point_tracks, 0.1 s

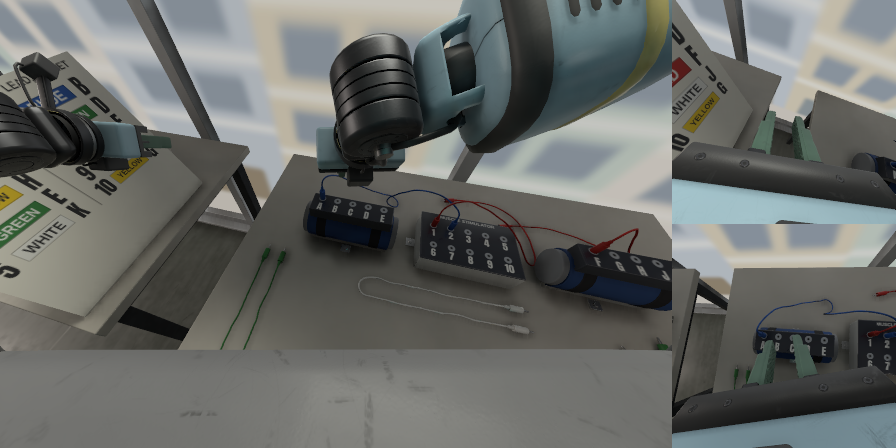R 29 -96 399, -2 3 100, 100 -3 2, 25. L -348 -158 431, 7 -31 95, 100 7 -5, 25. Base. Head 0 54. Camera 1304, 0 -59 -81
0: (360.1, 143.3, 0.279)
1: (338.5, 169.5, 0.399)
2: (363.7, 168.9, 0.400)
10: (83.3, 137.8, 0.317)
11: (165.4, 141.6, 0.430)
12: (143.3, 140.3, 0.432)
base: (0.000, 0.000, 0.000)
head: (-0.001, 0.944)

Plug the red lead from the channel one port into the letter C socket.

0: (393.7, 124.8, 0.296)
1: (369.6, 160.5, 0.417)
2: (394.1, 163.2, 0.413)
10: (83.3, 137.7, 0.317)
11: (165.4, 141.5, 0.430)
12: (143.3, 140.3, 0.432)
